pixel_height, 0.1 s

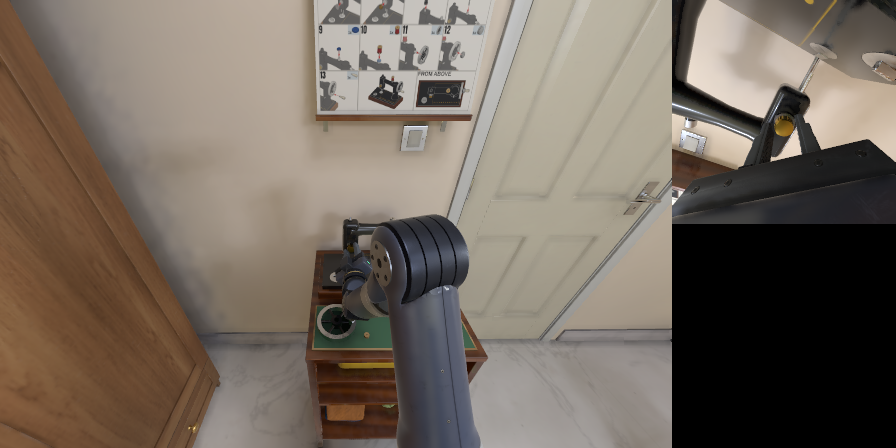R 53 479 599, -1 -1 100, -73 68 0, 33. Base. Head 0 32. Camera 644, 0 53 85, 100 0 0

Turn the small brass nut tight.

R350249165500500446500
